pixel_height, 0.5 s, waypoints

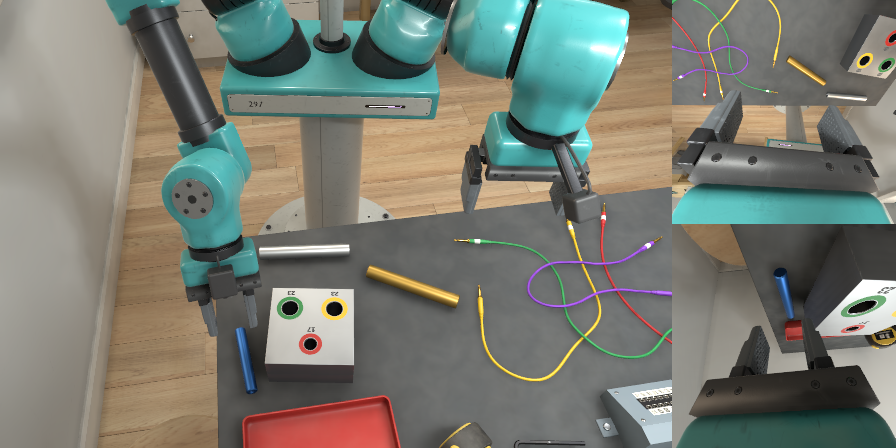R -140 648 364, 11 88 -47, 97 2 26, 43. L 208 456 416, 0 100 0, -100 0 2, 94. Camera 732, 0 77 63, 100 0 0

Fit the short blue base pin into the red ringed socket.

R241338022497497498500 L513195276
